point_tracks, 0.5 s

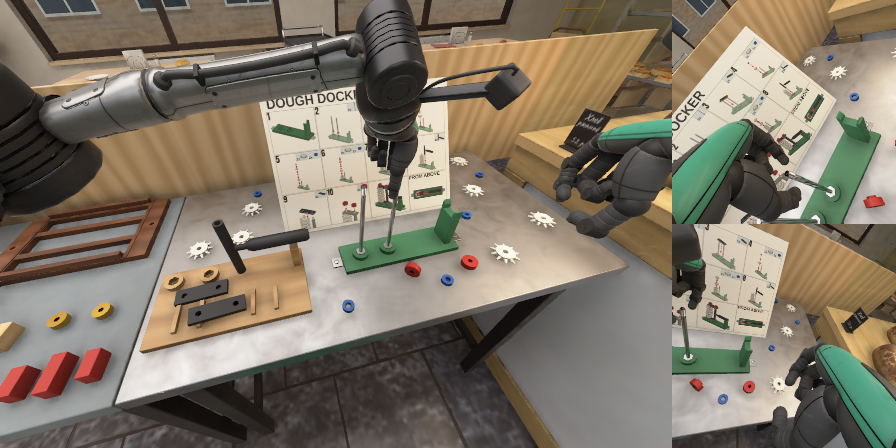R 269 -13 285, -13 68 72, 30 -66 69, 15, tips 17 25 106, 17 68 108, 6 44 74, -10 40 66, -21 40 59. L 100 -69 406, 5 72 69, -30 67 -68, 17, tips 15 -25 124, 15 -70 126, 6 -43 74, -10 -40 66, -22 -40 59. Base. Head 8 28. Camera 411, -4 -72 -69
0: (681.1, 108.0, 0.199)
1: (568.3, 222.2, 0.273)
2: (557.9, 203.2, 0.297)
3: (0.017, 0.025, 0.106)
4: (0.017, 0.068, 0.108)
5: (0.006, 0.044, 0.074)
6: (-0.010, 0.040, 0.066)
7: (-0.021, 0.040, 0.059)
10: (405.6, 106.6, 0.323)
11: (393.4, 188.3, 0.393)
12: (396.2, 176.1, 0.418)
13: (0.015, -0.025, 0.124)
14: (0.015, -0.070, 0.126)
15: (0.006, -0.043, 0.074)
16: (-0.010, -0.040, 0.066)
17: (-0.022, -0.040, 0.059)
base: (0.000, 0.000, 0.000)
head: (0.140, 0.484)

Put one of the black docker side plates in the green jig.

0: (681.0, 108.0, 0.199)
1: (568.4, 222.4, 0.273)
2: (557.8, 203.1, 0.297)
4: (0.017, 0.068, 0.107)
10: (386.2, 87.4, 0.306)
11: (377.0, 176.5, 0.376)
12: (381.0, 164.6, 0.401)
13: (0.015, -0.024, 0.124)
14: (0.015, -0.069, 0.126)
16: (-0.010, -0.040, 0.065)
17: (-0.021, -0.039, 0.059)
